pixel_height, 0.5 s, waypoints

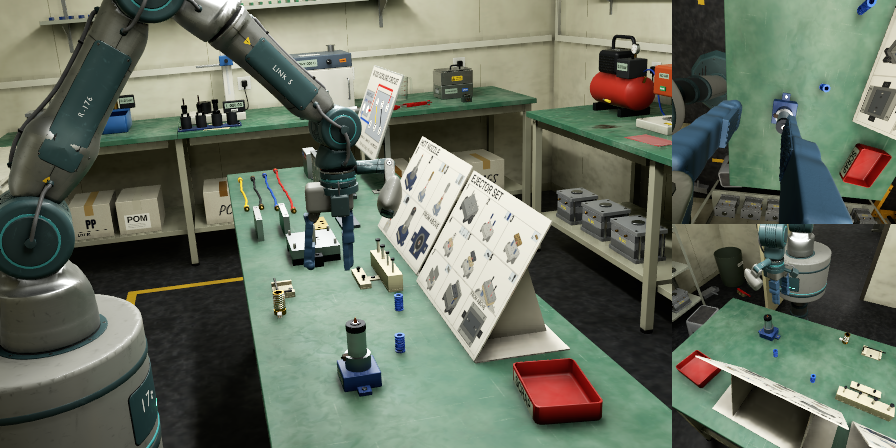R -19 465 1244, -1 100 0, 100 1 2, 52. Base. Camera 684, -2 30 95, 100 7 0

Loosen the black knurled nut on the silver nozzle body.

R361290181499573499500 B500500500
